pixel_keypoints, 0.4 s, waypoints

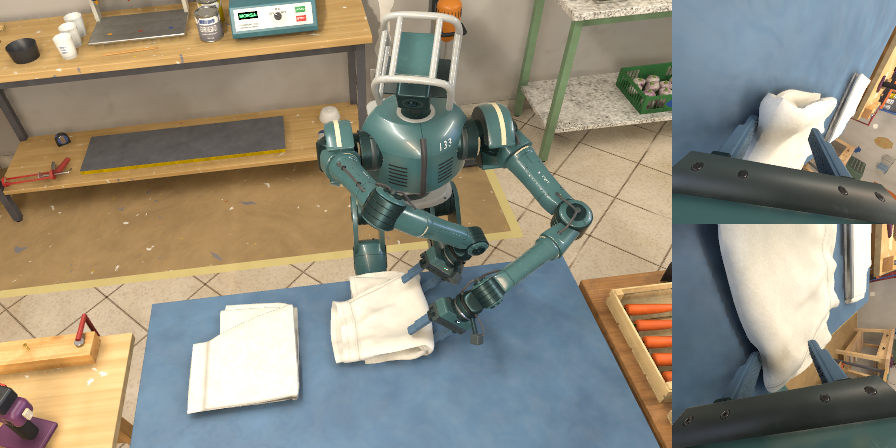R 219 164 1567, -67 58 47, -73 -42 -54, 65. L 222 283 1449, -67 57 47, -73 -41 -54, 71. Base. Camera 1289, -6 -70 -72

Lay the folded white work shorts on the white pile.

R603552500581596500561579500 L613629500567656500589672500 B500500500
